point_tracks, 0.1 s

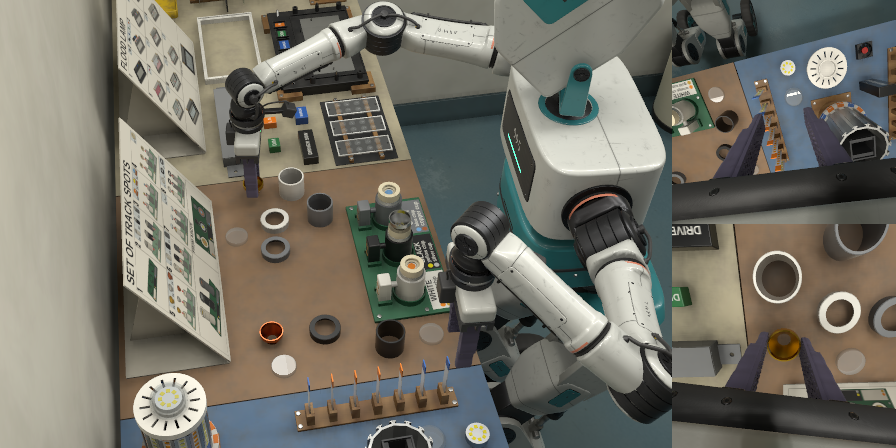R -177 -87 1946, -1 68 74, 0 74 -68, 43. L 190 182 1400, 0 67 74, 9 74 -67, 55. Base. Camera 1422, 0 -68 -74
0: (248.4, 140.3, 1.857)
1: (252.9, 171.7, 1.967)
2: (251.1, 192.7, 1.924)
10: (467.4, 293.5, 1.311)
11: (463.2, 362.1, 1.375)
12: (454.7, 321.9, 1.425)
base: (0.000, 0.000, 0.000)

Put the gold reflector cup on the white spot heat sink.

0: (263.7, 140.8, 1.819)
1: (267.5, 173.3, 1.928)
2: (266.1, 193.9, 1.887)
10: (467.4, 293.4, 1.312)
11: (463.2, 362.0, 1.375)
12: (454.7, 321.8, 1.425)
